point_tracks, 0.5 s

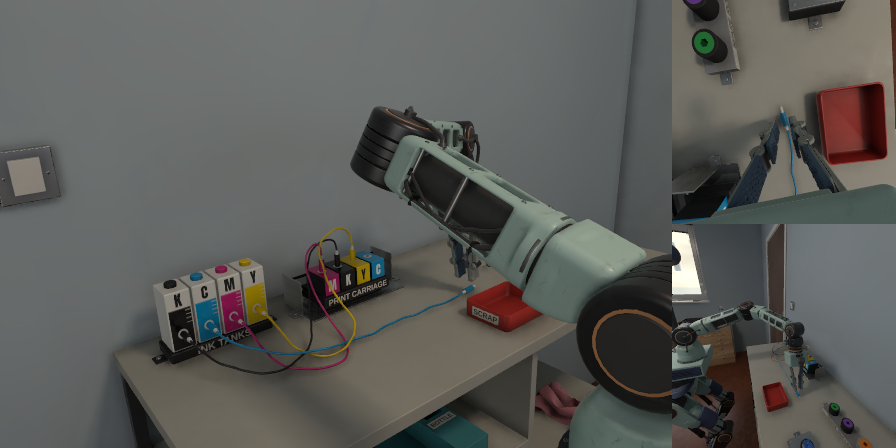R 270 92 1118, 18 89 41, 68 19 -71, 20. Base. Camera 496, -6 -95 -30
0: (460.1, 215.4, 1.069)
1: (457.2, 265.1, 1.132)
2: (473.7, 269.9, 1.103)
base: (0.000, 0.000, 0.000)

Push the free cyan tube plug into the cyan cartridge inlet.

0: (460.0, 231.1, 1.078)
1: (456.9, 279.4, 1.142)
2: (473.4, 284.5, 1.113)
